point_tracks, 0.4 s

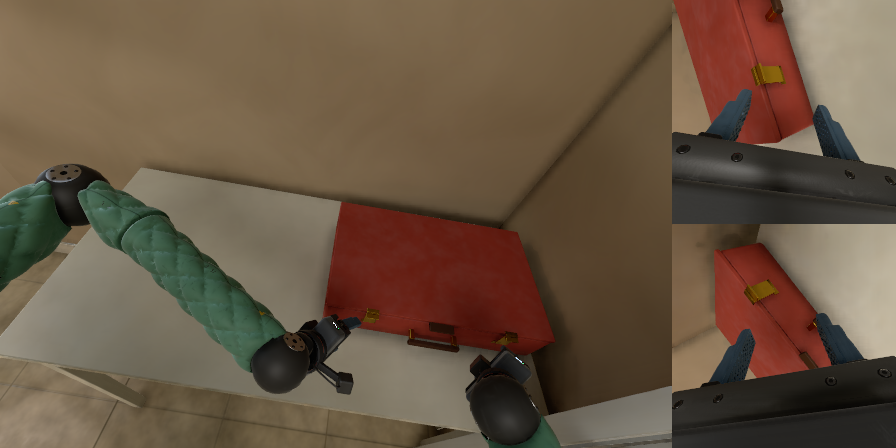R 324 292 627, 40 12 91, -59 79 15, 70. L 16 237 649, 48 12 87, -62 75 24, 70. Base. Camera 799, 12 -64 -76
0: (497.1, 385.9, 0.518)
1: (507.0, 348.8, 0.620)
2: (477.6, 380.1, 0.634)
10: (311.5, 347.0, 0.545)
11: (329.6, 347.7, 0.660)
12: (355.8, 319.8, 0.638)
base: (0.000, 0.000, 0.000)

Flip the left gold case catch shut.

0: (496.4, 379.2, 0.496)
1: (503.0, 344.0, 0.603)
2: (473.6, 377.7, 0.610)
10: (286.8, 332.5, 0.508)
11: (306.3, 340.6, 0.621)
12: (336.2, 311.3, 0.606)
